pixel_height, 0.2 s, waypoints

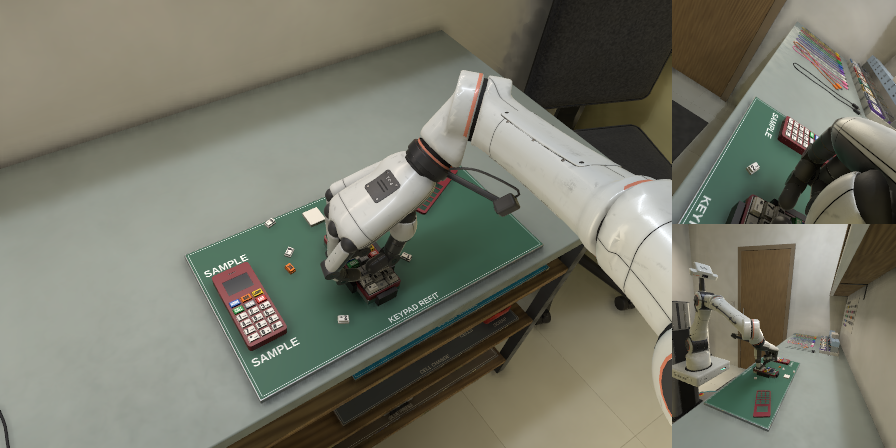R 66 654 441, -6 100 -3, -90 -7 -42, 0, tips 25 50 155, 26 81 157, 9 63 96, -14 58 85, -31 57 78. Base. Camera 688, 3 77 63, 100 -5 0

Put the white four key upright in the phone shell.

R360273034500500500499t500501500i500499500m500500500r500500500l501500501
